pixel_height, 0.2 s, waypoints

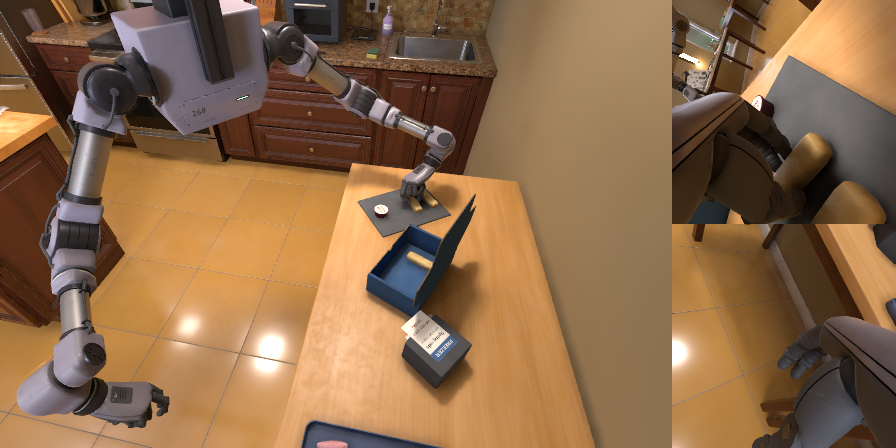R -442 846 243, -15 97 -16, 91 20 35, 70, tips 15 4 124, 24 89 125, 5 89 125, -11 40 66, -27 38 59. L 282 832 954, 5 93 -37, 96 5 26, 26, tips 15 -24 124, 22 -66 125, 5 -65 125, -11 -40 65, -27 -38 59. Base. Camera 858, 0 71 71, 100 0 0

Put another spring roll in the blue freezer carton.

R138412012t500500500i500500500m500500500r500500500l500500499 L412199026500500500483t501489497i500505498m500505497r500500497l500500497 B500500500
